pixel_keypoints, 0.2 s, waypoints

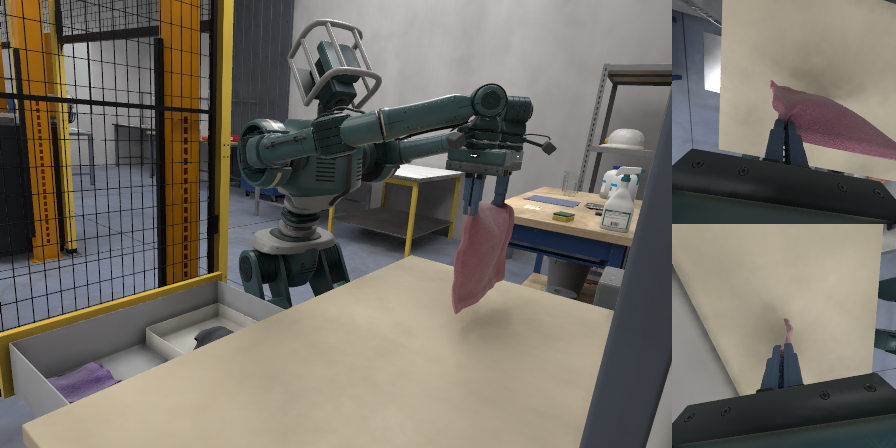R 270 -30 850, -8 97 23, -80 -20 57, 3. L 389 -56 1009, -8 97 23, -60 14 -79, 4. Base. Camera 568, 8 -97 -24

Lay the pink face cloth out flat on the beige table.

R635393511630484513622482509 L664394511654469513655468507 B500500500
